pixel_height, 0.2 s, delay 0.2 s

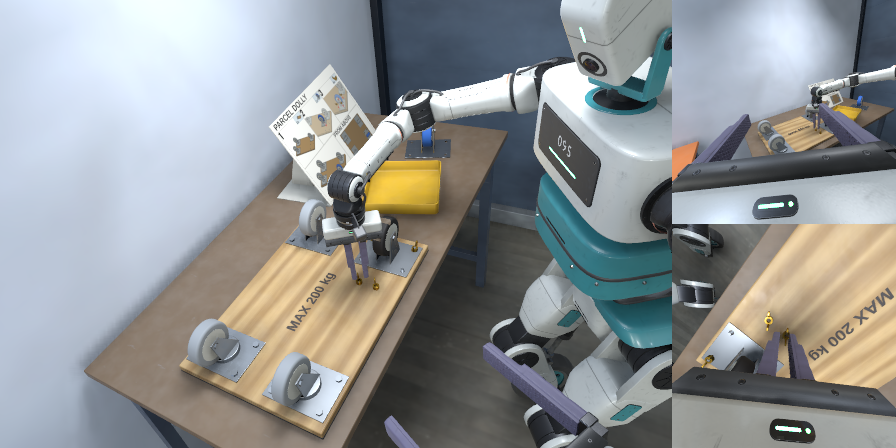R -70 860 835, 0 100 0, -100 0 -9, 17. L 48 492 286, -54 7 84, 84 -3 55, 128. Base. Camera 919, -10 64 76, 99 15 0

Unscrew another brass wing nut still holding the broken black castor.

R390265075500526500500 L446392427 B500500500
